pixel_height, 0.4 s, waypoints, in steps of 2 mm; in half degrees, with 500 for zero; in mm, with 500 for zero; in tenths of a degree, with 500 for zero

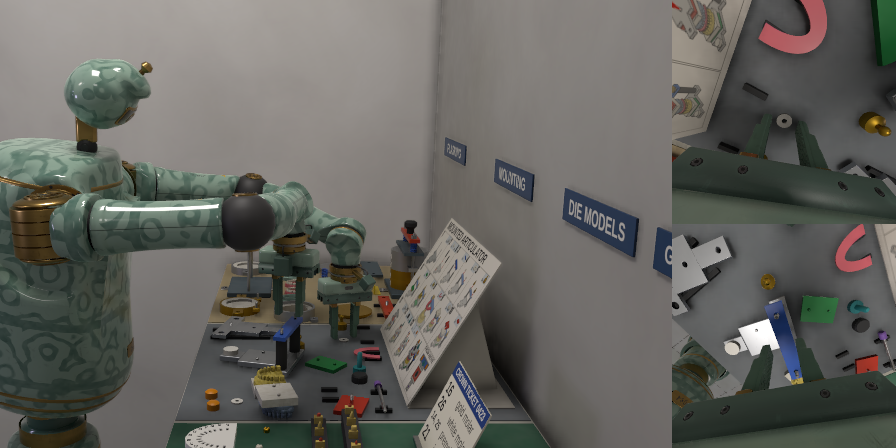R -80 459 1486, 1 100 0, 96 -1 -29, 32. L 32 554 1635, 0 100 1, -94 1 -34, 33. Base. Camera 1426, 1 19 98, 100 -3 0

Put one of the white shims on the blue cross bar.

R267318487500536501500 L343334433500501500482 B500500500
